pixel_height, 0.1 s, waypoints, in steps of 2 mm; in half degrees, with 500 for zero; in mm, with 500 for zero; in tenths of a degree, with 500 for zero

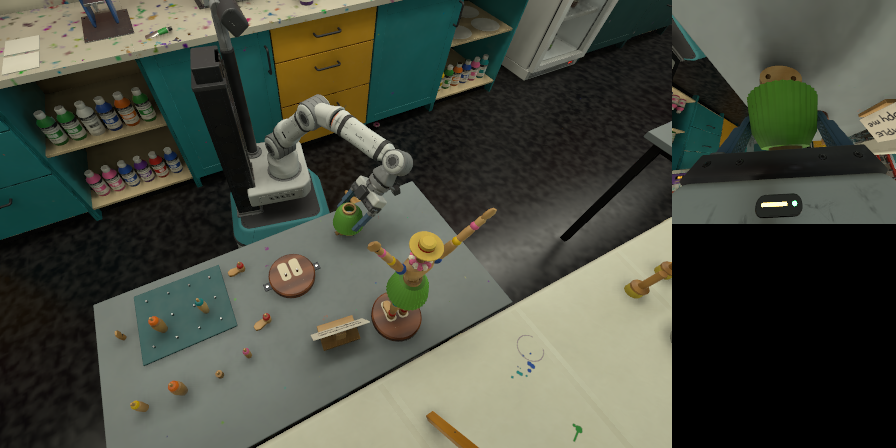R 49 856 630, -60 74 -30, 45 0 -89, 88. Base. Camera 1662, 1 82 57, 100 -1 0

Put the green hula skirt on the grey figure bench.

R349207423500500500491 B500500500
